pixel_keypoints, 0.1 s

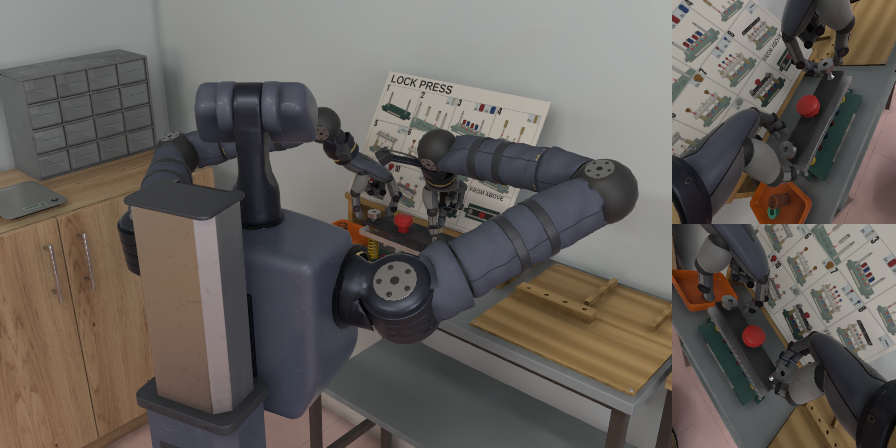R 196 4 1453, 2 91 42, 28 -40 87, 19, tips 14 29 123, 24 63 125, 5 64 125, -10 43 56, -22 42 51. L 82 -26 1563, 1 91 41, -98 10 -19, 49, tips 15 -15 125, 24 -79 125, 6 -79 125, -10 -40 66, -21 -39 60. Base. Camera 1561, -1 -91 -42

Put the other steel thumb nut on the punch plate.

R599419500596508505598500496t502523492i498488496m500489495r500500500l501499501 L537401500t500499500i500500500m500501500r500500500l500500500 B500500500
